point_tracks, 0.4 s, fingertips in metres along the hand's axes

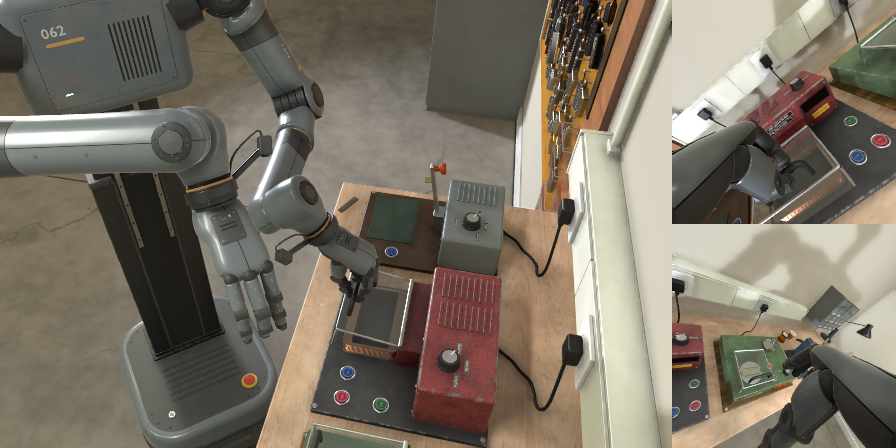R -108 91 829, 2 71 71, 45 63 -64, 96, tips 17 -13 122, 29 106 124, 6 107 125, -18 107 121. L 36 124 1130, 4 71 70, -97 -13 19, 0, tips 17 -37 124, 24 -54 125, 6 -44 70, -13 -40 62. Camera 1008, -1 -70 -71
0: (243.2, 228.3, 0.744)
1: (238.9, 262.4, 0.866)
2: (270.7, 323.0, 0.792)
3 thumb: (0.017, -0.013, 0.122)
4 index: (0.029, 0.106, 0.124)
5 middle: (0.006, 0.107, 0.125)
6 ring: (-0.018, 0.107, 0.121)
10: (353.3, 246.4, 1.045)
11: (349.5, 290.5, 1.132)
12: (360.2, 292.1, 1.128)
13 thumb: (0.017, -0.037, 0.124)
14 index: (0.024, -0.054, 0.125)
15 middle: (0.006, -0.044, 0.070)
16 ring: (-0.013, -0.040, 0.062)

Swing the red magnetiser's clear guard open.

0: (243.4, 228.7, 0.744)
1: (239.0, 262.7, 0.866)
2: (270.8, 323.3, 0.792)
10: (389.3, 240.2, 1.014)
11: (364.5, 280.8, 1.101)
12: (375.5, 284.4, 1.101)
13 thumb: (0.018, -0.042, 0.122)
14 index: (0.024, -0.049, 0.123)
15 middle: (0.006, -0.044, 0.066)
16 ring: (-0.013, -0.041, 0.060)
